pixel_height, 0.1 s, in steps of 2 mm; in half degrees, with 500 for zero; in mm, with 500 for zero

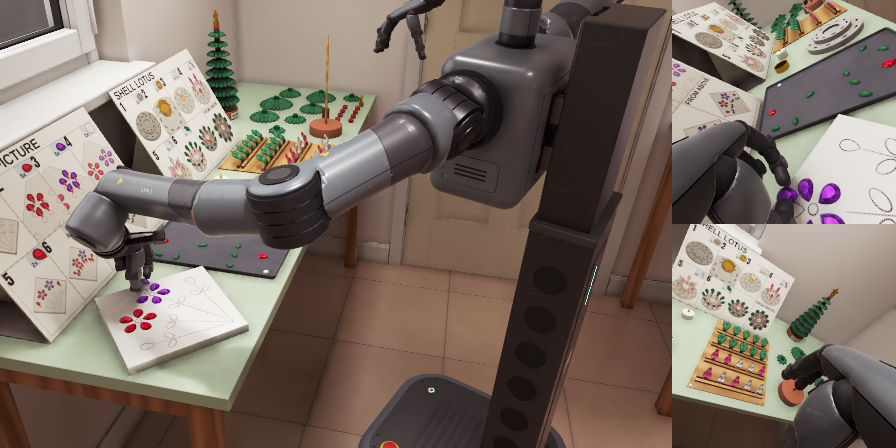R 170 359 1471, 0 100 -1, -83 0 55, 96, tips 17 -13 122, 29 106 123, 6 107 125, -18 107 121. L -343 661 900, 8 100 2, 15 1 -99, 5, tips 17 -30 108, 25 -57 109, 6 -45 65, -13 -42 57. Camera 1455, 1 50 86, 100 -3 0

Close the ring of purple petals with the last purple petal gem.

R400050548t500500500 L139282397500503500495t501495498i499504498m500500500r500501501
